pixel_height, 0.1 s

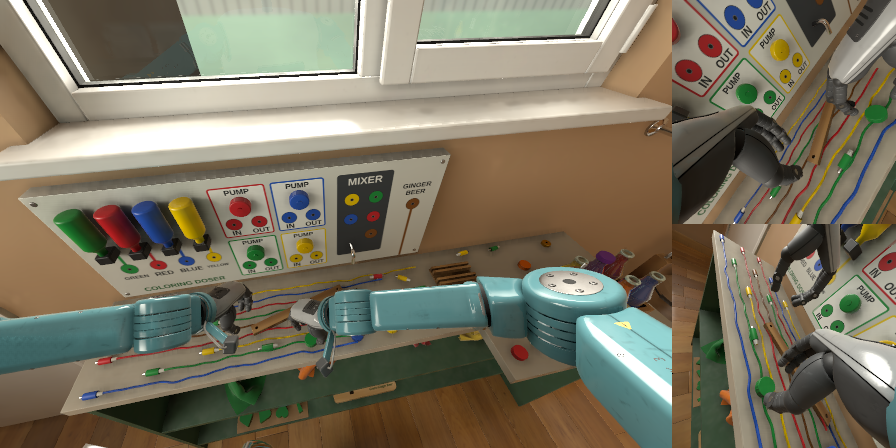R -62 588 255, 0 100 0, -80 0 60, 45, tips 15 17 124, 21 77 125, 4 77 126. L -211 538 266, 0 100 0, -14 0 -99, 35, tips 15 -22 124, 21 -72 126, 4 -72 126. Base. Camera 640, 0 69 72, 100 0 0

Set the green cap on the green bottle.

R309335033500500500499t500500500i500500500m500500500 L240316102500500500499t500500500i500500500m500499500 B500500500
